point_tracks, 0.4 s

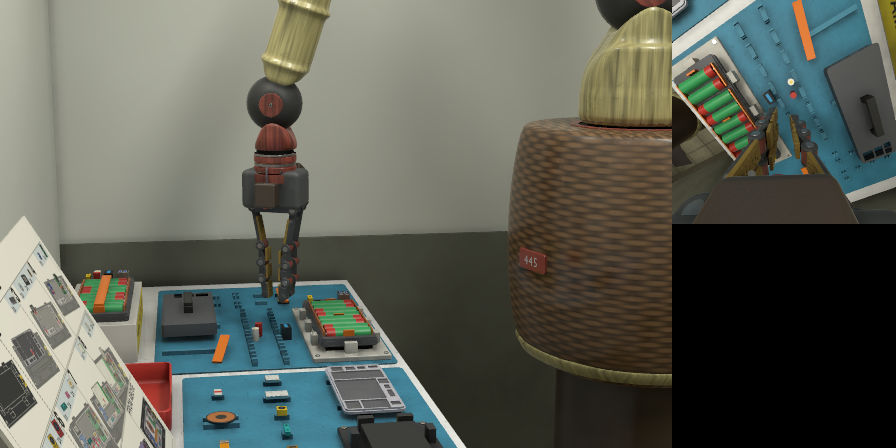R -91 93 1524, 0 98 19, -96 -6 29, 18. Base. Camera 1270, 0 -98 -18
0: (274.8, 206.9, 1.501)
1: (287.4, 285.0, 1.519)
2: (264.1, 283.2, 1.530)
base: (0.000, 0.000, 0.000)

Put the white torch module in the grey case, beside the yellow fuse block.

0: (252.3, 224.5, 1.459)
1: (263.5, 305.7, 1.470)
2: (243.6, 301.9, 1.491)
